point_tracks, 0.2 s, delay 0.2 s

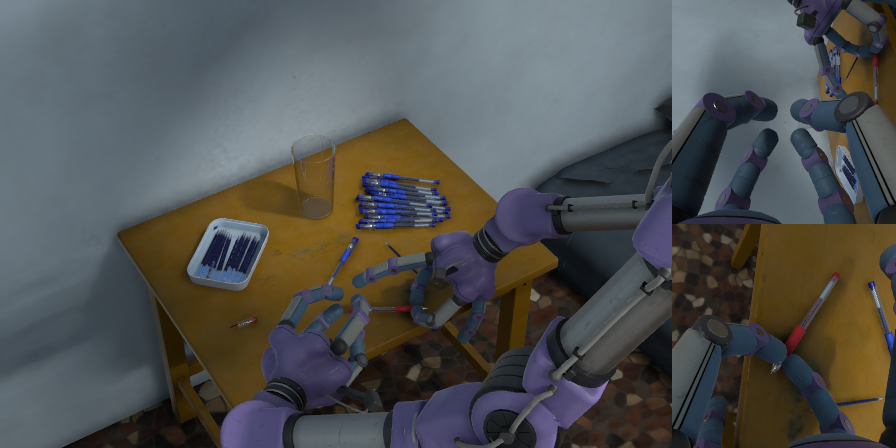R 133 146 1915, -61 59 53, -1 -68 73, 3, tips 0 -11 163, 116 0 177, 0 12 163, -115 0 177. L 13 124 1639, 43 -57 70, 62 75 23, 26, tips 0 23 179, 23 0 179, 0 -23 178, -23 0 179. Camera 1420, -3 -73 -68
0: (459.8, 268.7, 1.851)
1: (413.2, 313.3, 1.907)
2: (412.3, 303.3, 1.924)
3: (0.000, -0.011, 0.163)
4: (0.116, 0.000, 0.177)
5: (0.000, 0.012, 0.163)
6: (-0.115, 0.000, 0.177)
10: (307.2, 362.1, 1.555)
11: (353.4, 319.3, 1.644)
12: (334.1, 296.5, 1.633)
13: (0.000, 0.023, 0.179)
14: (0.023, 0.000, 0.179)
15: (0.000, -0.023, 0.178)
16: (-0.023, 0.000, 0.179)

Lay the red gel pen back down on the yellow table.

0: (459.5, 270.0, 1.854)
1: (413.0, 313.8, 1.910)
2: (412.2, 305.2, 1.925)
3: (0.000, -0.001, 0.155)
4: (0.116, 0.000, 0.176)
5: (0.001, -0.004, 0.149)
6: (-0.116, 0.000, 0.177)
